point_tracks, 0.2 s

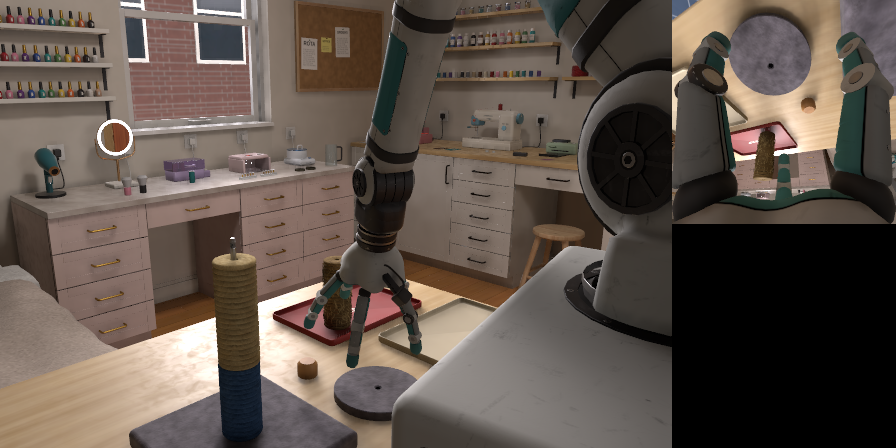R 48 160 908, -8 88 47, -83 -31 45, 158, tips 0 -90 147, 85 -28 147, 53 73 147, -53 73 147, -86 -28 147. Camera 519, -1 -97 -25
0: (372.5, 258.7, 0.852)
1: (414.0, 344.5, 0.868)
2: (319.3, 301.2, 0.949)
3: (0.000, -0.090, 0.147)
4: (0.085, -0.028, 0.147)
5: (0.053, 0.073, 0.147)
6: (-0.053, 0.073, 0.147)
7: (-0.086, -0.028, 0.147)

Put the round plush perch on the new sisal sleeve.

0: (376.6, 277.2, 0.885)
1: (421.3, 361.9, 0.880)
2: (328.1, 326.1, 0.972)
4: (0.086, -0.028, 0.147)
5: (0.053, 0.072, 0.147)
6: (-0.053, 0.072, 0.147)
7: (-0.085, -0.027, 0.147)
